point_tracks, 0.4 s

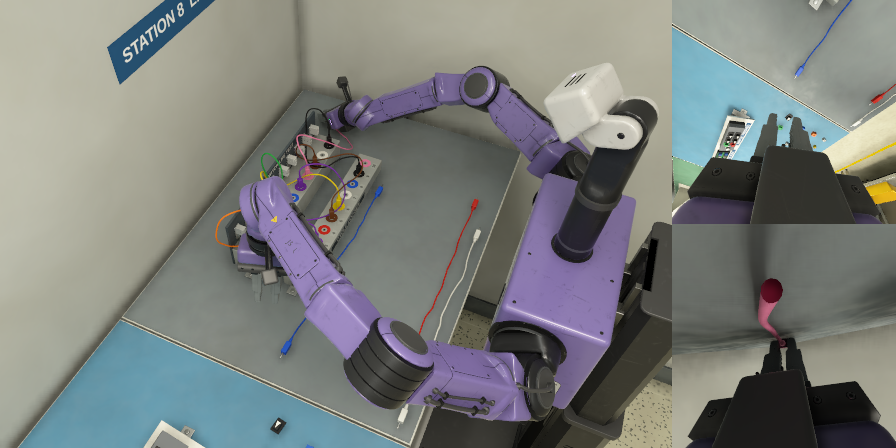R -32 -314 1747, -52 -12 85, -77 48 -41, 11. L -125 126 1095, -8 76 65, 100 10 1, 21. Base. Camera 1149, 0 -65 -76
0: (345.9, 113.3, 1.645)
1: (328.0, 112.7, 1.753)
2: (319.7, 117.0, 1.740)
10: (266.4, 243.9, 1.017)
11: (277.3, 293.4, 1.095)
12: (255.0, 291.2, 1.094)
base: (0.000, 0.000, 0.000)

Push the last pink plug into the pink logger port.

0: (345.2, 110.2, 1.634)
1: (326.4, 111.4, 1.741)
2: (320.9, 114.1, 1.733)
10: (266.4, 243.8, 1.017)
11: (277.3, 293.3, 1.095)
12: (255.0, 291.1, 1.095)
